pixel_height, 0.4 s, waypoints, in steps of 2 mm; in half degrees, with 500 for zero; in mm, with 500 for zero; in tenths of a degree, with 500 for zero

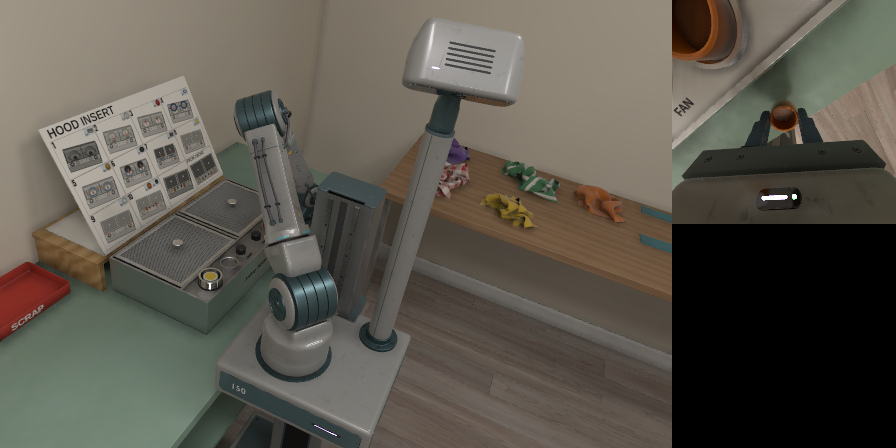R 29 934 1190, -1 100 1, 83 1 56, 39. Base. Camera 1834, 9 56 83, 99 -16 0

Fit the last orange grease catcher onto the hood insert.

R284233498499497499490 B500500500
